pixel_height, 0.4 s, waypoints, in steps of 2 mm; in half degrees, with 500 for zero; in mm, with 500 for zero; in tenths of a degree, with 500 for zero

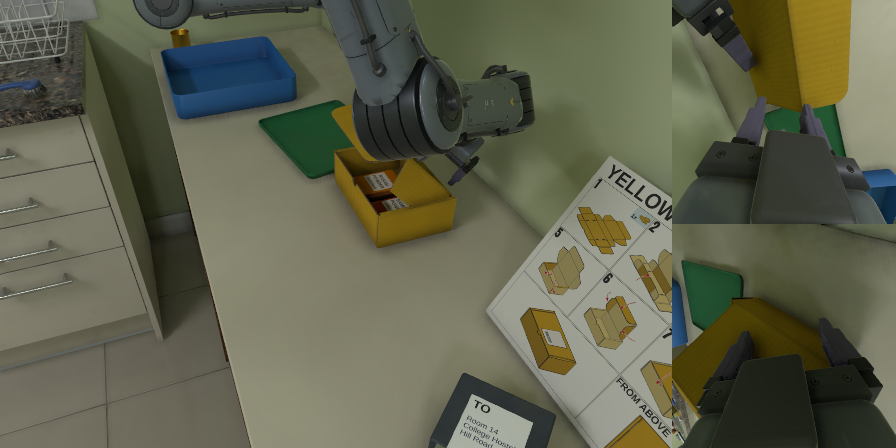R 189 561 889, -15 83 54, 72 47 -52, 94. L 74 448 966, 5 99 -16, -100 6 4, 50. Base. Camera 1461, -1 63 78, 100 1 0

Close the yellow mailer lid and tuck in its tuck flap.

R434159450500500500500 L346121499499489502500 B500500500
